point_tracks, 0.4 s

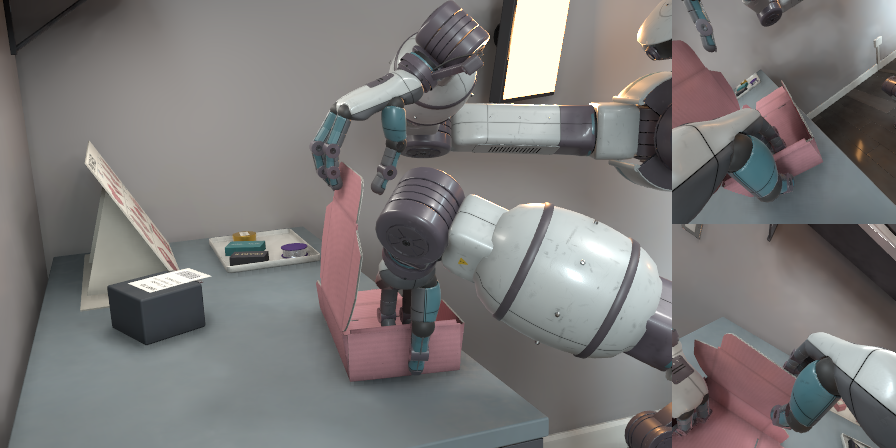R 31 -66 1083, -15 97 19, -97 -10 -24, 45, tips 21 25 153, 29 90 155, 6 91 155. L 100 174 990, 5 96 26, 22 24 -95, 26, tips 21 -38 153, 30 -83 154, 6 -85 154. Base. Camera 1283, -5 -97 -22
0: (369.1, 95.7, 1.061)
1: (377.2, 180.3, 1.091)
2: (334.9, 175.2, 1.076)
3: (0.021, 0.025, 0.153)
4: (0.029, 0.090, 0.155)
5: (0.006, 0.091, 0.155)
10: (408.1, 267.6, 0.958)
11: (415.5, 359.8, 0.968)
12: (404.8, 345.7, 1.011)
13: (0.021, -0.038, 0.153)
14: (0.030, -0.083, 0.154)
15: (0.006, -0.085, 0.154)
base: (0.000, 0.000, 0.000)

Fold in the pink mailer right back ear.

0: (369.3, 95.6, 1.061)
1: (377.3, 180.3, 1.091)
2: (335.3, 175.2, 1.075)
5: (0.006, 0.090, 0.155)
10: (404.9, 264.6, 0.975)
11: (412.8, 355.1, 0.980)
12: (405.8, 347.8, 1.010)
13: (0.022, -0.043, 0.151)
14: (0.030, -0.081, 0.155)
15: (0.006, -0.083, 0.154)
